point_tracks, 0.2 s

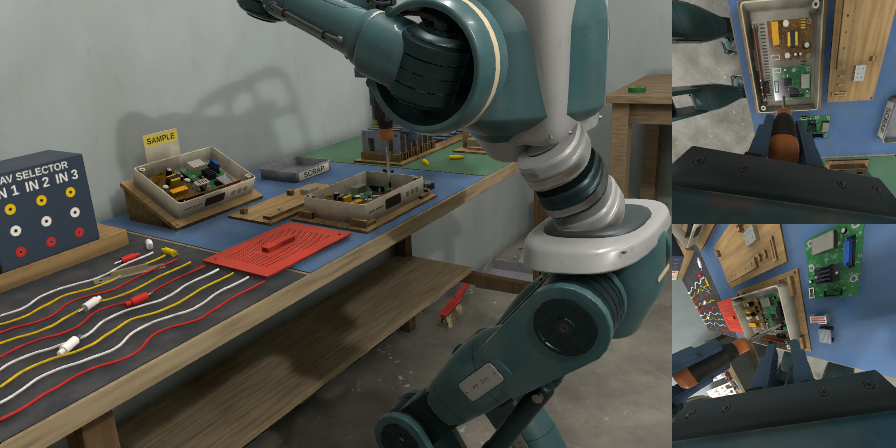R 158 -194 1371, -35 90 -26, 52 41 75, 19. L 95 -219 1289, 10 95 31, -57 -20 80, 29. Base. Camera 376, -8 -95 -31
0: (427.0, 83.1, 1.402)
1: (405.4, 126.3, 1.357)
2: (413.4, 135.9, 1.386)
10: (378.1, 50.8, 1.252)
11: (375.2, 112.1, 1.308)
12: (390.6, 113.6, 1.269)
base: (0.000, 0.000, 0.000)

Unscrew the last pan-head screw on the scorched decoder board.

0: (427.0, 83.3, 1.402)
1: (405.3, 126.5, 1.357)
2: (413.3, 136.1, 1.386)
10: (377.7, 47.5, 1.251)
11: (380.6, 109.1, 1.296)
12: (384.6, 110.1, 1.278)
